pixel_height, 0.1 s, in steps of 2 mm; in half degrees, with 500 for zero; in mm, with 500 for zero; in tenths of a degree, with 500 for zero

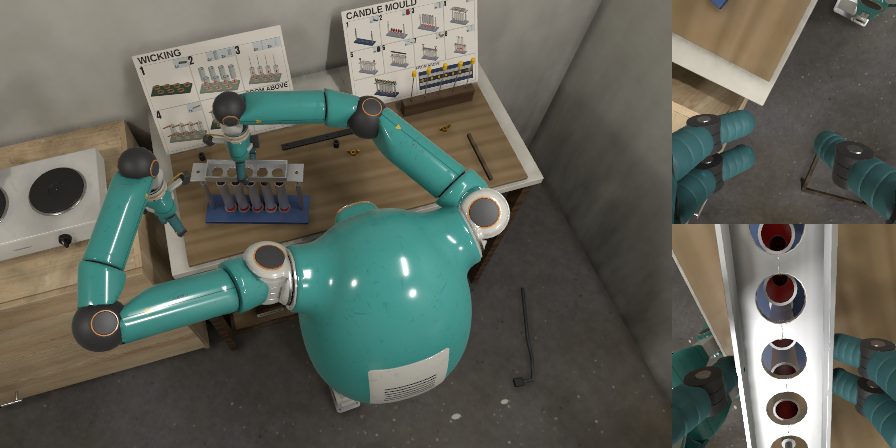R -243 1113 755, -1 100 2, 2 -2 100, 48, tips 0 -32 145, 12 33 147, -12 33 146. L -390 1069 577, 0 100 0, 65 0 -76, 35, tips 0 27 146, 12 -25 147, -12 -25 146. Base. Camera 2193, -2 88 47, 100 2 0

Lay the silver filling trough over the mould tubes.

R246169538500500500486t500527491i500478494m500479494 L172223562500500500501t500500500i500501500m500500500 B500500500
